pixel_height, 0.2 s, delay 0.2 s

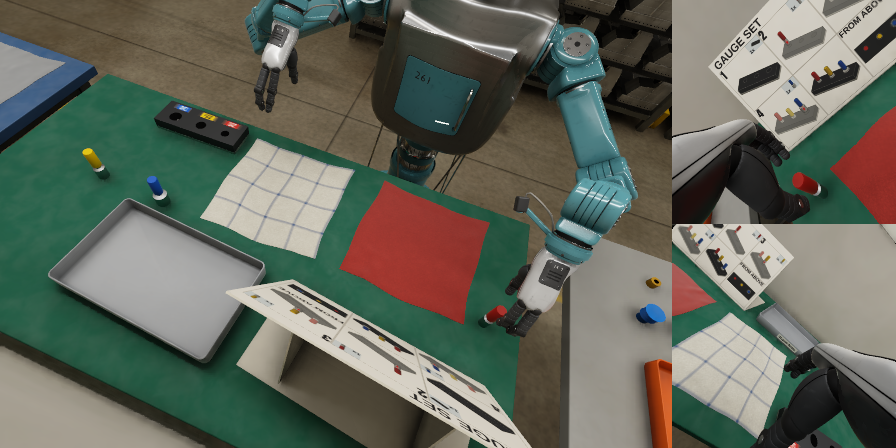R -77 512 680, 0 100 0, -47 0 -88, 96, tips 15 -12 123, 21 106 124, 4 106 125. L 370 580 217, 0 100 0, 41 0 91, 53, tips 15 -12 125, 21 -80 125, 4 -80 125. Base. Camera 686, 8 84 54, 100 -9 0

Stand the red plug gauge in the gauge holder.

R280091174 L497312068499500501465t500482500i500520500m500520500
